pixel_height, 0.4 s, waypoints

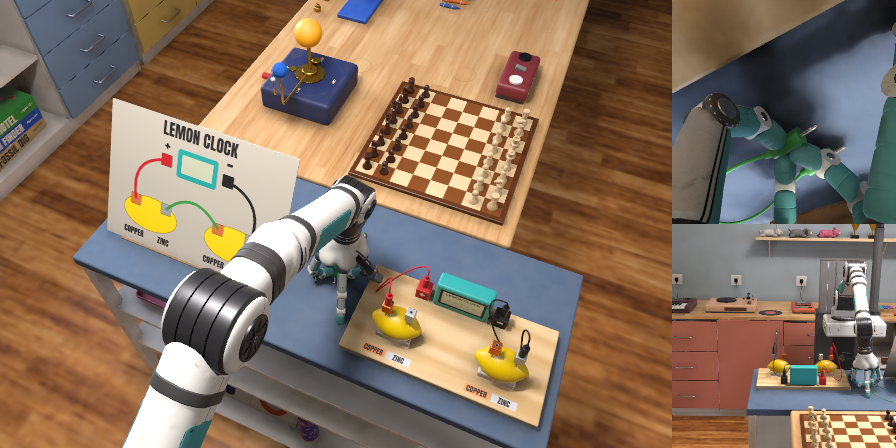R 0 1004 643, -11 99 4, -96 -11 24, 9, tips 0 -11 131, 108 -35 134, 7 11 132, -7 12 132, -106 -34 136. Base. Camera 1008, 0 79 61, 100 0 0

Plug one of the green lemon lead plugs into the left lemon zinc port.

R335261048506501499491t500512491i490503507m494488490r507488490l506502504 B500500500
